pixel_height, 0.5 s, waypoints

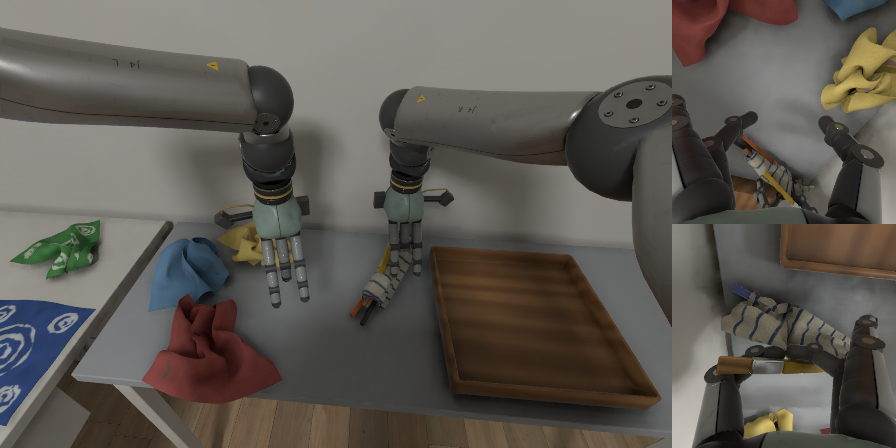R 131 496 512, 0 100 -1, 8 -1 -100, 0, tips 0 -8 129, 23 86 142, 0 9 131, -23 82 143. L -98 448 418, -1 100 0, -24 -1 97, 72, tips 0 51 145, 23 -103 129, 0 -39 147, -23 -103 129. Base. Camera 552, 0 66 76, 100 0 0

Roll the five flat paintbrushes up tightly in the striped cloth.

R395241056500500500501t500502499i500505496m500495497r500500500 L296263102500478500481t500487500i500500500m500507500r500500500 B500500500
